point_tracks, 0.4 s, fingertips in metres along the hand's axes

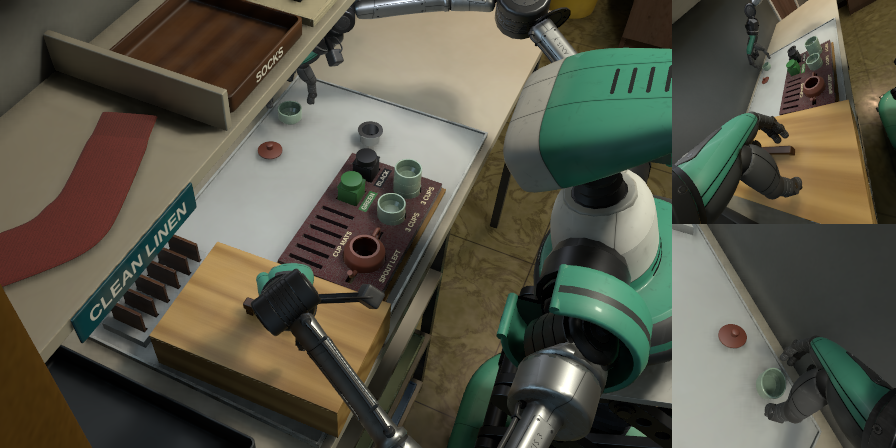R -94 -256 1549, -1 64 77, -100 3 -4, 68, tips 15 5 124, 24 88 126, 7 88 125, -10 40 66, -21 39 60. L -50 137 1084, 0 65 76, 7 76 -65, 62, tips 15 -8 124, 24 -85 126, 6 -85 125, -10 -40 66, -21 -40 59. Base. Camera 1866, 0 -65 -76
0: (286.8, 50.5, 1.457)
1: (310.4, 97.7, 1.551)
2: (267.4, 98.8, 1.547)
3 thumb: (0.015, 0.005, 0.124)
4 index: (0.024, 0.088, 0.126)
5 middle: (0.007, 0.088, 0.125)
6 ring: (-0.010, 0.040, 0.066)
7 little: (-0.021, 0.039, 0.060)
10: (296.7, 267.5, 0.993)
11: (301.1, 342.9, 1.057)
12: (298.6, 295.0, 1.111)
13 thumb: (0.015, -0.008, 0.124)
14 index: (0.024, -0.085, 0.126)
15 middle: (0.006, -0.085, 0.125)
16 ring: (-0.010, -0.040, 0.066)
17 little: (-0.021, -0.040, 0.059)
base: (0.000, 0.000, 0.000)

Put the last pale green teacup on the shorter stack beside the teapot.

0: (286.9, 59.1, 1.473)
1: (307.4, 105.4, 1.567)
2: (270.6, 106.4, 1.563)
3 thumb: (0.015, 0.011, 0.124)
4 index: (0.024, 0.085, 0.126)
5 middle: (0.007, 0.084, 0.125)
6 ring: (-0.010, 0.040, 0.065)
10: (296.7, 267.3, 0.993)
11: (301.1, 342.7, 1.058)
12: (298.6, 294.8, 1.111)
